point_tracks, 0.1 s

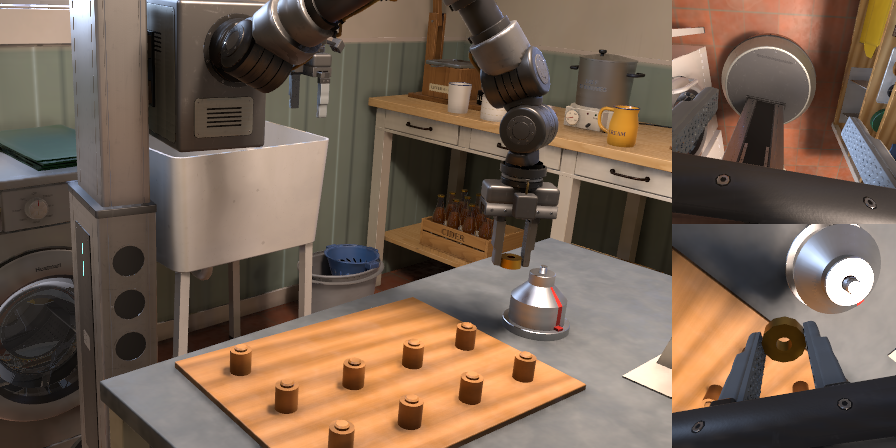R 278 53 1219, -6 95 30, 100 5 4, 34. L -63 -257 1688, -6 95 31, 53 29 -80, 110. Base. Camera 536, 6 -95 -30
0: (520.2, 183.3, 1.183)
1: (493.0, 255.5, 1.218)
2: (526.8, 257.2, 1.220)
10: (309.0, 50.7, 1.652)
11: (321.7, 111.3, 1.636)
12: (292.2, 101.5, 1.740)
base: (0.000, 0.000, 0.000)

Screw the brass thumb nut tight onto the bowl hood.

0: (545.0, 177.2, 1.201)
1: (521.4, 249.2, 1.234)
2: (547.6, 249.4, 1.241)
10: (309.1, 50.7, 1.652)
11: (321.8, 111.3, 1.637)
12: (292.3, 101.5, 1.741)
